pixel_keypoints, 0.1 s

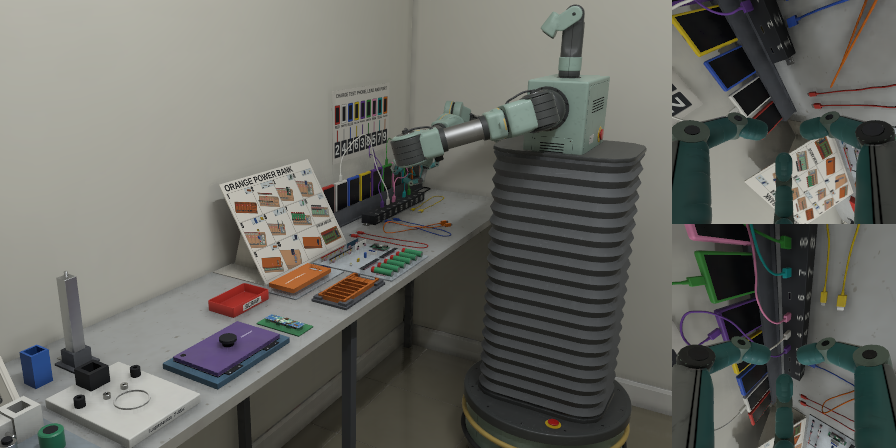R 298 -220 2420, -50 74 44, 35 64 -68, 30, tips 0 -23 133, 20 11 133, -19 12 133. L 211 -161 2168, -62 61 50, 65 75 -10, 36, tips 0 26 133, 22 -13 132, -22 -13 132. Base. Camera 679, 0 -96 -29

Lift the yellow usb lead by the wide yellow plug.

R597374501576409498583418505t500500500i500500500m500500500 L586389499567434499554413500t500500500i500500500m500500500 B500500500
